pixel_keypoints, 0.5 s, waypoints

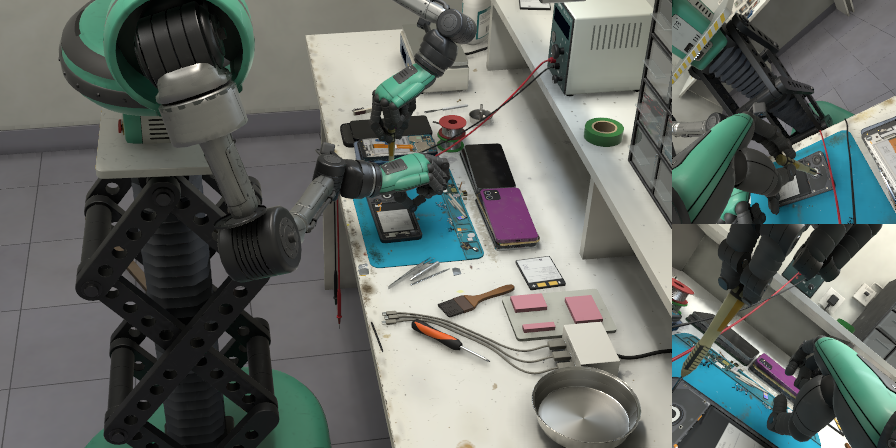R 175 -51 1917, 60 52 61, 74 -66 -16, 16, tips 17 25 106, 17 68 107, 6 44 74, -10 41 66, -21 39 60. L 103 -163 1941, 0 85 53, 96 -16 25, 4, tips 16 -39 124, 24 -57 125, 6 -58 125, -10 -43 56, -22 -42 51. Base. Camera 1888, -1 -81 -58

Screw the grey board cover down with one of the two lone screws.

R556399499t500499501i500500500m500500500r500500500l500500500 L561264495562355496553358496t500489496i498506499m500506498r499500501l501501500 B500500500
